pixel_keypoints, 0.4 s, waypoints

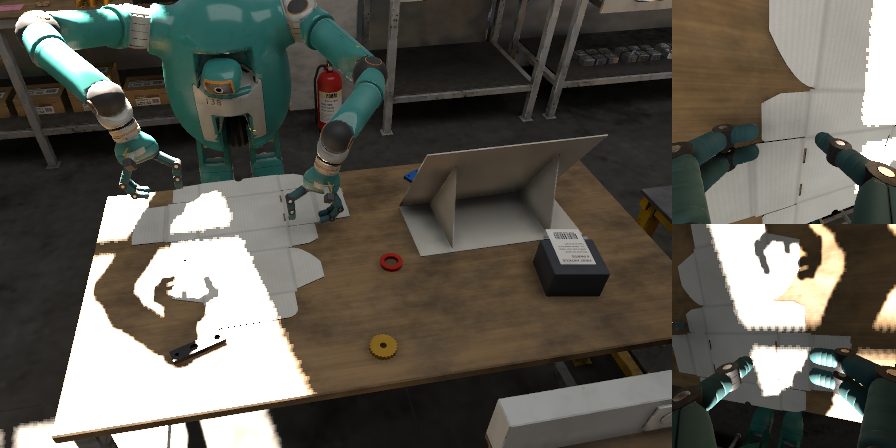R -401 -77 1220, 27 75 60, -95 32 3, 58, tips 0 -43 142, 12 33 133, -12 33 133. L -67 -17 1315, -30 75 59, -94 -10 -34, 57, tips 0 42 142, 12 -32 132, -12 -32 132. Base. Camera 902, 0 -75 -66

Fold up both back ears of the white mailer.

R309446519348494524324508525t500510494i500496497m500496497 L486441511459496512485501509t500492488i500501499m500501499 B500500500
